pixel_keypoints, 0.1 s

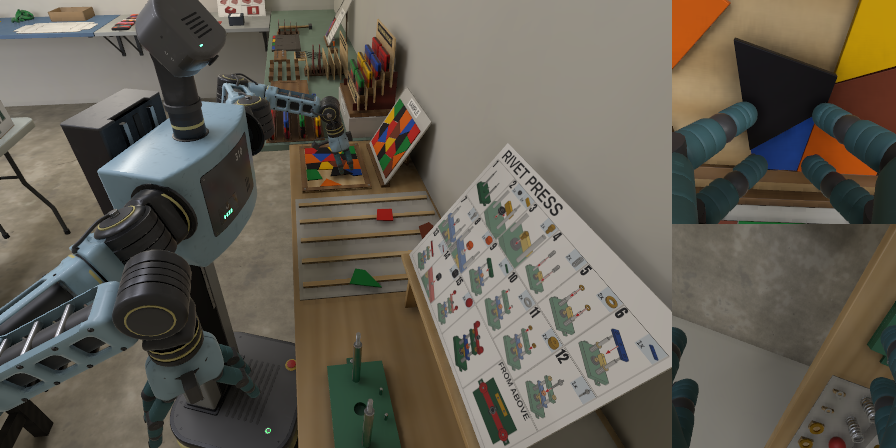R -181 241 524, 0 78 63, 87 -31 39, 112, tips 19 -66 131, 19 66 131, -19 66 131, -19 -66 131. L 32 -208 1384, 24 72 65, -18 -62 76, 32, tips 18 25 131, 19 -24 132, -19 -18 130, -19 19 130. Base. Camera 747, 0 -78 -63

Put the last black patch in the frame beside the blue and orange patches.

R344688500316800500413729500r500500500 L500370500507410496509417504t500497500i500505499m500500500r500500500
